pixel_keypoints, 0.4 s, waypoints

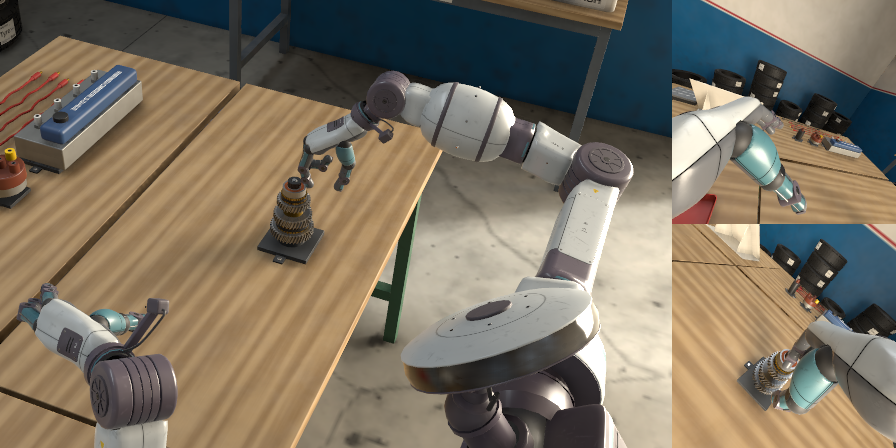R -27 -91 1885, -9 77 63, -99 -10 -2, 26, tips 21 25 153, 22 88 154, 9 54 93. L -350 122 1242, -1 -12 99, 97 26 4, 119, tips 21 14 152, 30 -130 154, 6 -130 154. Camera 1293, 7 -78 -62

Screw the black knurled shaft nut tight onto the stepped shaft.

R470367499478438499454434499t500500500i500502500m500500499 L231656500303645500209608500
